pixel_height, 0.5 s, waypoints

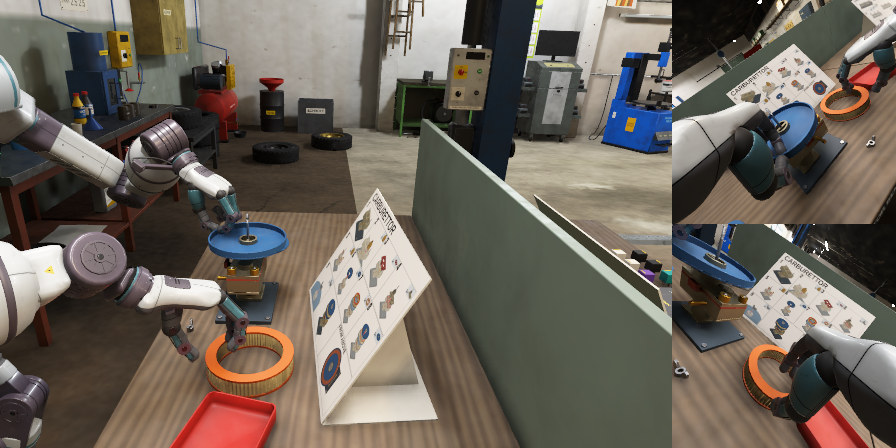R -202 507 670, 21 97 8, 91 -22 35, 47, tips 21 24 153, 30 91 155, 5 91 155. L -254 431 985, 19 98 -10, -91 21 36, 0, tips 24 -48 134, 28 -68 136, 8 -54 93. Base. Camera 578, 1 38 93, 100 -3 0

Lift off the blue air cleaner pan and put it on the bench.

R208338080499500500501t500500500i500500500m500500500 L220228157499499500500t504480487i504522485m500501492 B500500500
